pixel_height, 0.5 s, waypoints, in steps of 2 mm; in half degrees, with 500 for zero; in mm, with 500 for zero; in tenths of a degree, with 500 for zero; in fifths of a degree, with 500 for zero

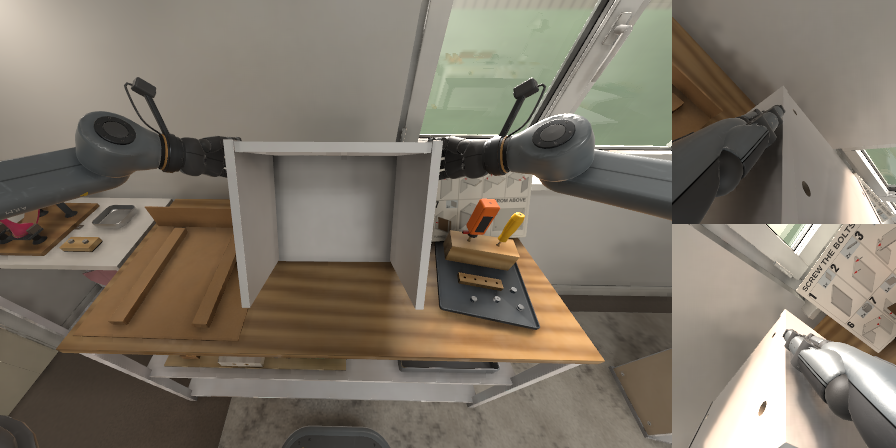R 157 245 445, -97 15 20, 25 63 73, 28, tips 58 103 74, 33 142 97, 6 153 101, -22 144 97. L -168 248 453, 97 16 17, 24 -63 -74, 27, tips 58 -103 74, 33 -141 98, 6 -153 101, -22 -144 98. Base. Head 1 45. Camera 1397, 0 70 71, 100 0 0

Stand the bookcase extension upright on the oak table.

R416174576504498502484t500500500i498492507m500469524r502489510 L257175574503511492483t500500500i498511510m500531524r501508508 B500500500
